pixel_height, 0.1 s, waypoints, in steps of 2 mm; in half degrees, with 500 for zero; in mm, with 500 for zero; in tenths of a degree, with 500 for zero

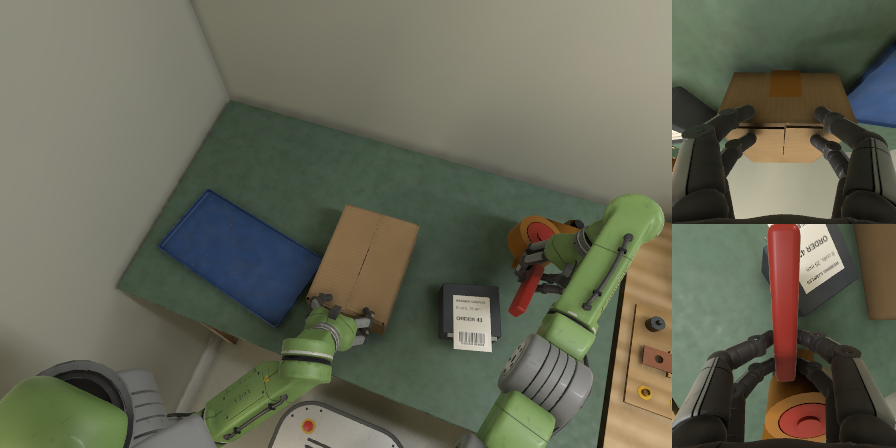R 350 924 303, -34 94 -6, -76 -24 60, 15, tips 18 -14 146, 18 17 146, -18 17 146, -18 -15 146. L -43 932 236, 20 84 51, -93 0 36, 66, tips 19 41 147, 18 -41 147, -18 -41 146, -18 41 146. Base. Camera 1901, -6 90 43, 100 6 0

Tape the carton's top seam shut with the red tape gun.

R501249510492522534485t500526486i500461477m500464479r500536479 L343313480498500501501t500500500i500499500m500492501r500504501 B500500500
